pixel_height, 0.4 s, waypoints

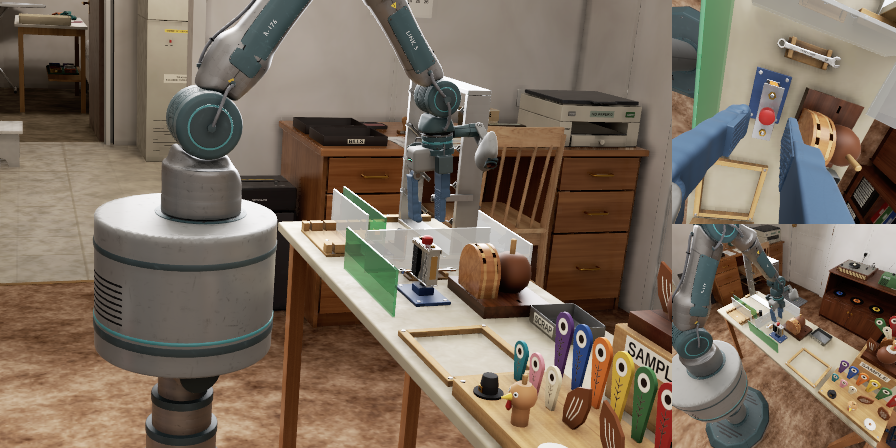R 243 480 1867, 10 99 3, 95 -10 30, 38. Base. Camera 658, 2 26 96, 100 -7 0

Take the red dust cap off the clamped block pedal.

R432236132500499500500 B500500500
